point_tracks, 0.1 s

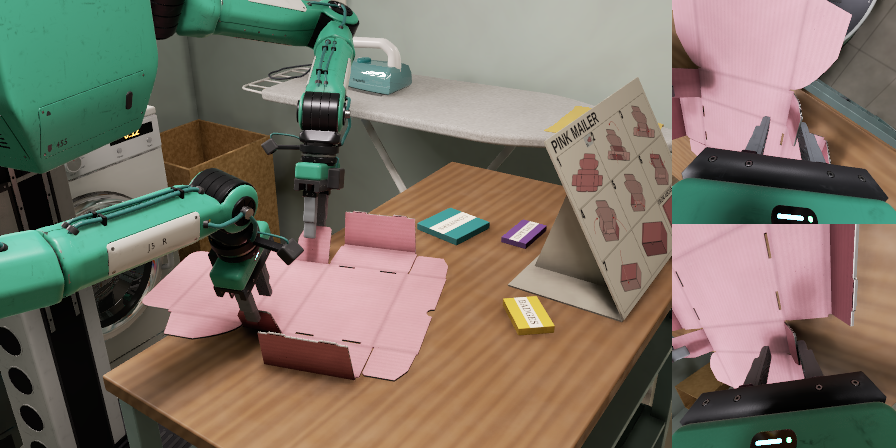R -117 116 1065, 15 71 69, -29 70 -65, 40. L -38 10 1272, -6 99 15, 32 -12 94, 40. Base. Camera 633, -5 -90 -44
0: (237.8, 245.9, 0.982)
1: (264.3, 285.3, 1.085)
2: (249.9, 316.0, 1.046)
10: (317.7, 161.8, 1.255)
11: (319.5, 226.5, 1.301)
12: (308.0, 230.8, 1.244)
base: (0.000, 0.000, 0.000)

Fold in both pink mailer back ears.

0: (242.6, 240.7, 0.996)
1: (270.2, 273.6, 1.103)
2: (257.1, 305.4, 1.068)
10: (314.2, 164.9, 1.242)
11: (314.0, 232.1, 1.279)
12: (302.1, 233.6, 1.221)
